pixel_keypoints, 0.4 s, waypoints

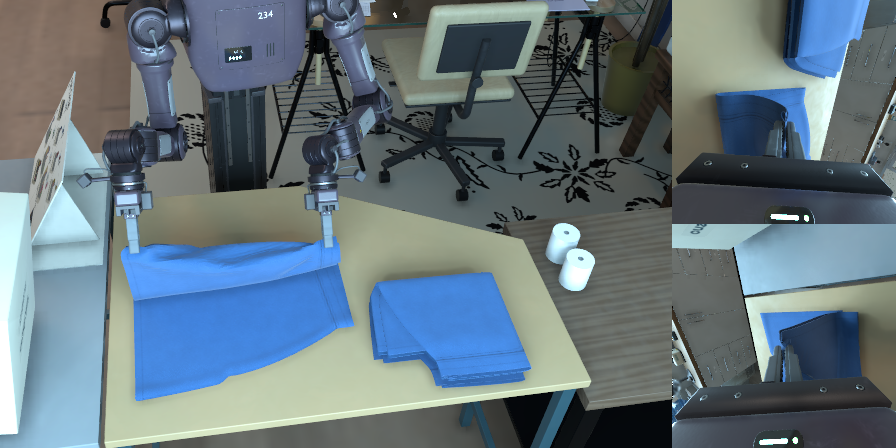R -416 48 1605, 6 99 16, -15 -15 98, 4. L -18 41 1761, 7 99 8, 15 7 -99, 5. Base. Camera 1363, 5 -72 -69

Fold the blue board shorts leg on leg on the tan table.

R293432513299517514300515511 L485434513491512511488511514 B528495500
